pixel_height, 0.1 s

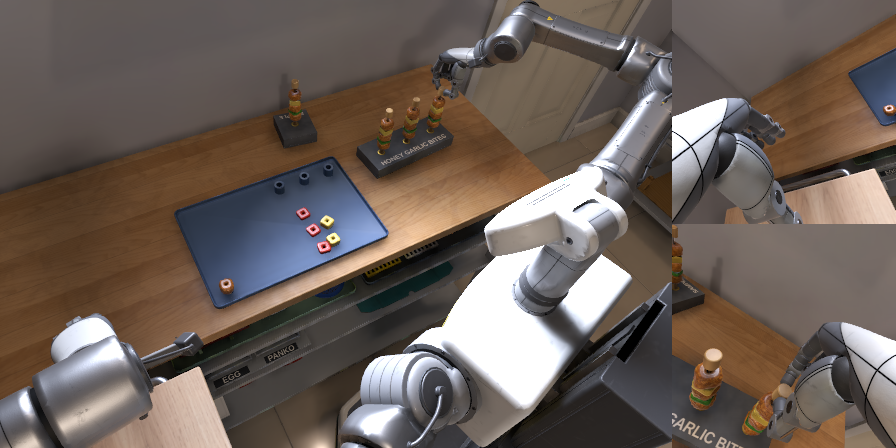R 325 796 1022, -12 99 -7, -53 -1 85, 5, tips 17 36 122, 18 66 124, 7 49 68, -11 46 60. L -239 642 224, 0 100 0, 69 0 -72, 104, tips 9 10 133, 25 -112 135, 6 -113 135, -11 -113 131. Camera 967, 5 80 59, 100 -6 0

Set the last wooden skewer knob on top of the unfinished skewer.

R441090171500500500495t500504499i501495498m500500500r500499500 L120369324
